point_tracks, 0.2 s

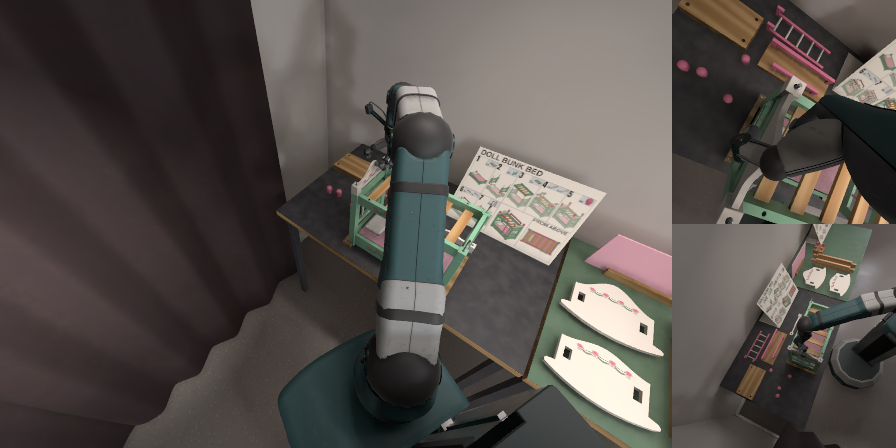R 136 -176 895, -48 79 38, 63 1 77, 0, tips 61 30 96, 20 34 102, 6 35 100. Base. Camera 895, 0 -64 -77
0: (397.3, 135.4, 0.850)
1: (375.0, 168.5, 0.888)
2: (378.1, 169.5, 0.903)
3: (0.061, 0.030, 0.096)
4: (0.020, 0.034, 0.102)
5: (0.006, 0.035, 0.100)
base: (0.000, 0.000, 0.000)

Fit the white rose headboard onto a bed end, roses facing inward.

0: (400.9, 129.2, 0.829)
1: (380.1, 164.9, 0.862)
2: (382.9, 165.7, 0.879)
3: (0.063, 0.030, 0.096)
4: (0.020, 0.036, 0.102)
